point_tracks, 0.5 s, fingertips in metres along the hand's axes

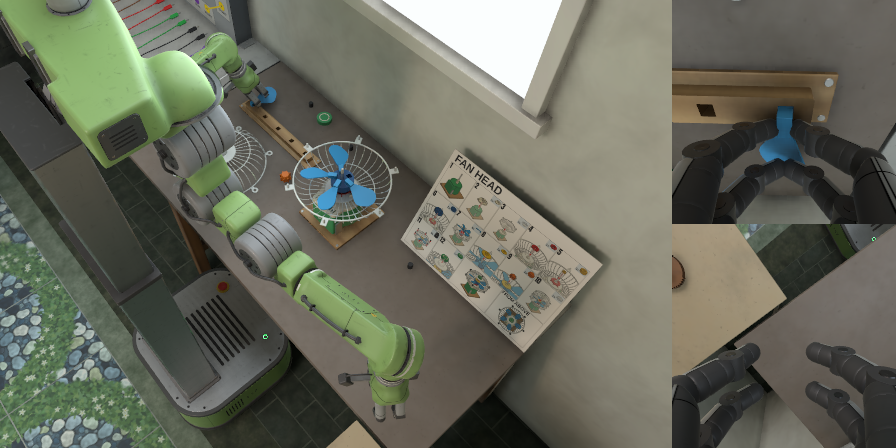R 94 335 1140, 0 53 85, -12 -84 53, 36, tips 19 -26 147, 18 26 146, -18 26 147, -18 -26 147. L -240 -394 1794, 27 30 91, -66 -64 41, 6, tips 18 11 146, 18 -12 146, -18 -5 146, -18 6 146. Base. Camera 1350, 0 -54 -84
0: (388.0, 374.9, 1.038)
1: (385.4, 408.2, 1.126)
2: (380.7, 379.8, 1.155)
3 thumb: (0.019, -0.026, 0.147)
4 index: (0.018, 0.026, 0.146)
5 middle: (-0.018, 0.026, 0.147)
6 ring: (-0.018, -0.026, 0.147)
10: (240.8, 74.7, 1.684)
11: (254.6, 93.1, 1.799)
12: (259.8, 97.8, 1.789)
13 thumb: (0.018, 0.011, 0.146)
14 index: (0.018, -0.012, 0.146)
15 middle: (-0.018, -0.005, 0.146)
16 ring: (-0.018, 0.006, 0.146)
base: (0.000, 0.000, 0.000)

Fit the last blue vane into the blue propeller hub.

0: (388.0, 374.6, 1.039)
1: (385.5, 408.0, 1.126)
2: (380.8, 379.6, 1.155)
6 ring: (-0.018, -0.025, 0.147)
10: (242.3, 68.9, 1.660)
11: (257.0, 88.6, 1.773)
12: (260.9, 92.1, 1.765)
13 thumb: (0.018, 0.004, 0.144)
14 index: (0.018, -0.002, 0.143)
15 middle: (-0.018, 0.003, 0.142)
16 ring: (-0.018, -0.002, 0.142)
